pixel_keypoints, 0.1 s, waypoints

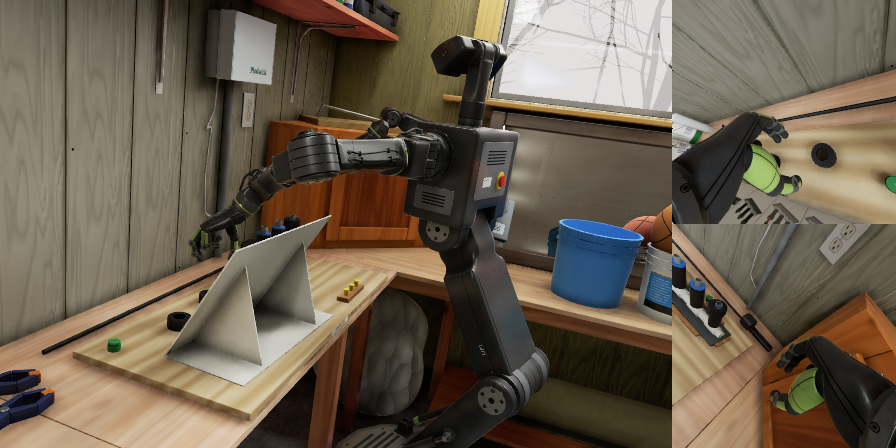R 60 -191 1877, -12 96 24, -99 -14 5, 35, tips 15 22 124, 24 72 126, 6 72 126, -10 40 66, -22 39 60. L -300 80 1324, -12 96 25, 98 8 16, 61, tips 15 -9 124, 23 -85 125, 7 -85 125, -10 -41 66, -22 -39 60. Base. Camera 584, 12 -96 -24

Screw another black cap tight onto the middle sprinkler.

R520367500523418501510416500t500500500m500500500r500500500l501501499 L368492468383565470348563466t500500500i500500500m500500500r500500500l500500500 B500500499
